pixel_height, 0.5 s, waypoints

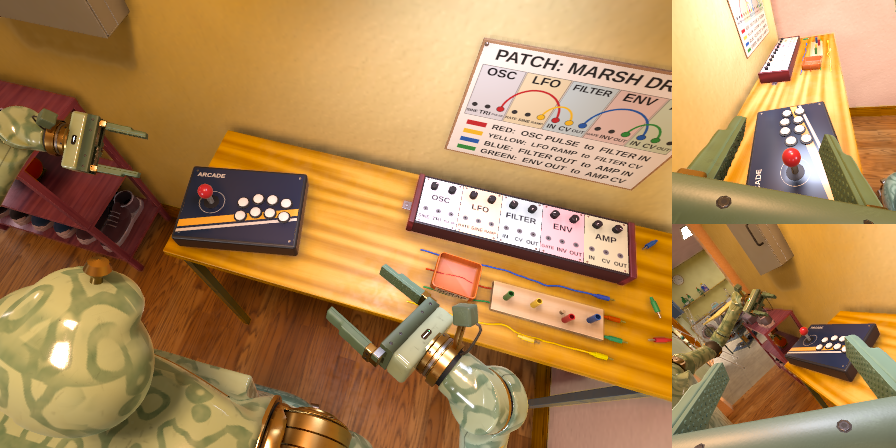R 29 570 176, -72 12 69, 68 33 65, 110. L -414 644 492, 95 30 -6, -18 40 -90, 70. Base. Camera 897, -2 89 46, 100 2 0

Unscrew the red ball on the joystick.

R362293328 L167163216519522563478 B500500500
